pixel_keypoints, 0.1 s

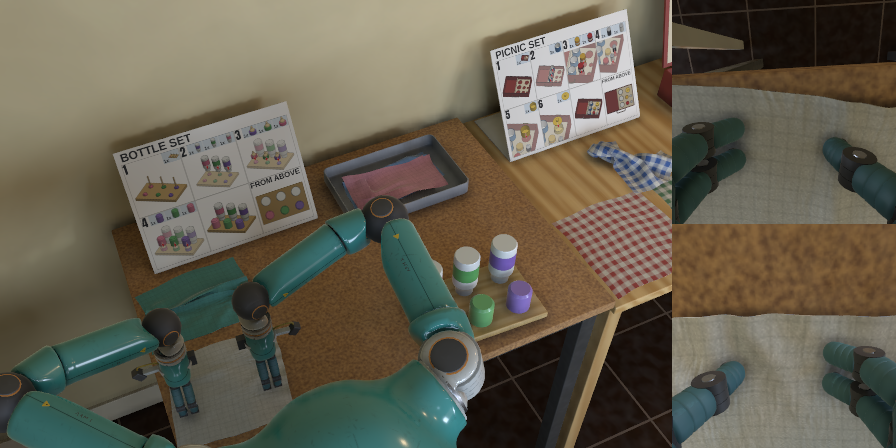R -144 303 1625, 7 68 73, 30 69 -66, 52, tips 0 -35 146, 12 34 147, -12 34 147. L -309 351 1596, 5 68 73, -29 -69 67, 52, tips 0 35 146, 12 -34 147, -12 -34 146. Base. Camera 1405, -6 -68 -73

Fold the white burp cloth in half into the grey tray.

R423668503427694504436739502t500500500i500500500m500499500 L340706503348730504354778501t500500500i500500500m500500500 B500500500
